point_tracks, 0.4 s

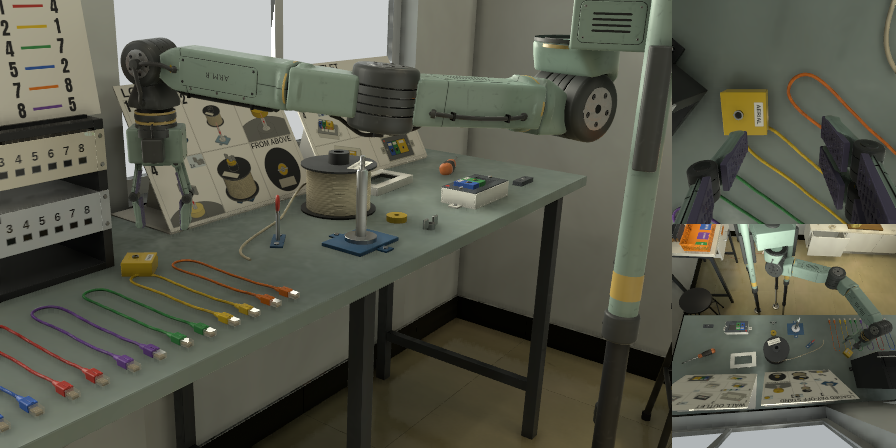R -279 -12 1218, 0 95 32, 100 -1 4, 59. Base. Camera 464, 1 -95 -31
0: (156.5, 142.2, 1.180)
1: (137.2, 215.6, 1.216)
2: (186.5, 215.1, 1.220)
base: (0.000, 0.000, 0.000)

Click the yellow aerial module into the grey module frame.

0: (135.5, 161.3, 1.172)
1: (115.4, 234.5, 1.207)
2: (165.3, 234.5, 1.211)
